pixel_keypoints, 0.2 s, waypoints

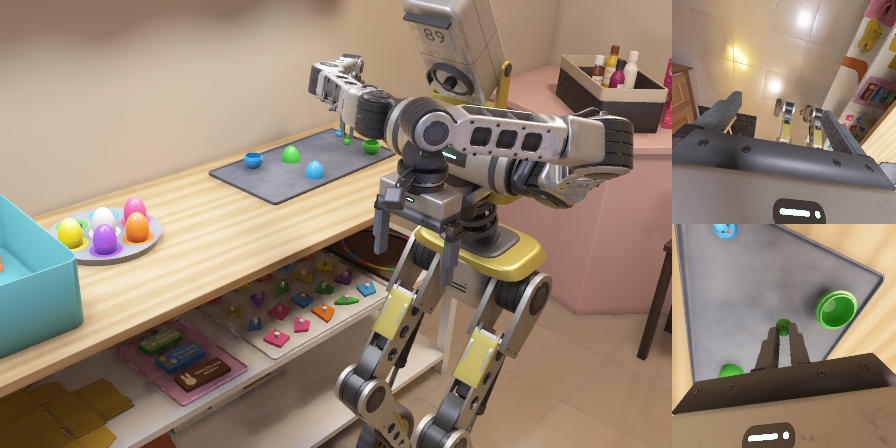R 33 -270 2287, -5 88 46, 99 11 -11, 15. L 111 53 1108, -5 88 46, -72 -35 59, 110. Base. Camera 882, 5 -88 -46

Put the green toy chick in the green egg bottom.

R526297495519354495528356495 L583441500 B500500500
